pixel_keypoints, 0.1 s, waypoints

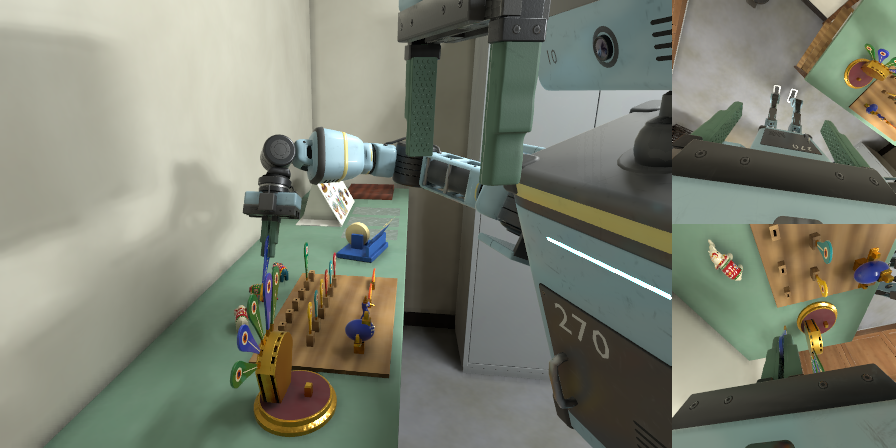R -140 56 921, -7 98 -16, 99 5 -17, 3. L 79 -50 304, 1 96 29, -20 -28 94, 110. Base. Camera 525, -1 -96 -28

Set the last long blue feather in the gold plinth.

R455466436443554417452555418 L628115500 B500500500
